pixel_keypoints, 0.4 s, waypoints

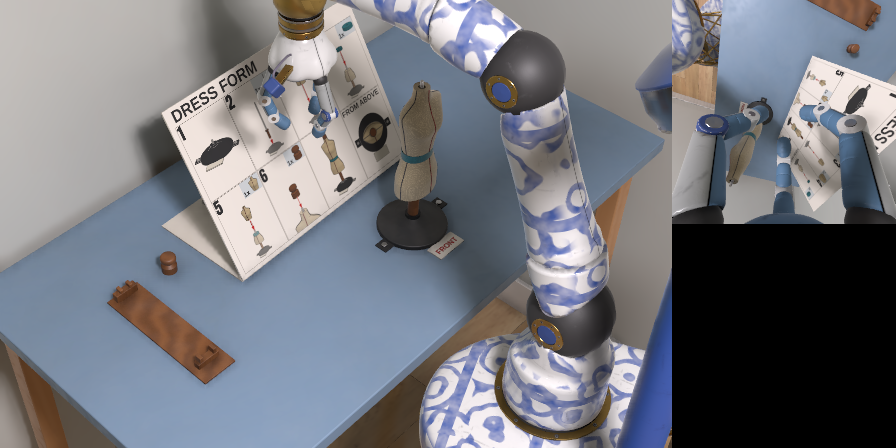R -43 -148 1535, 2 72 70, -61 -55 58, 42, tips 0 -29 146, 25 14 146, -26 14 146. Base. Camera 1288, 0 -72 -70

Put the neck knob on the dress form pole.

R375350519398461520366435515t500501500i500500500m500500500 B500500500
